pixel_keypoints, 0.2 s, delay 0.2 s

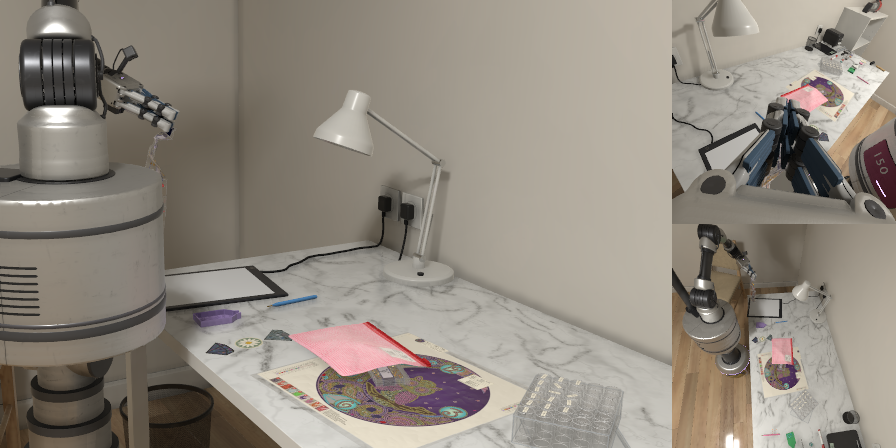R -359 -224 1856, 85 50 -18, -33 23 -92, 1. Camera 631, 2 -97 -24

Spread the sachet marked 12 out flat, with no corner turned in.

R294305502333348487327349491
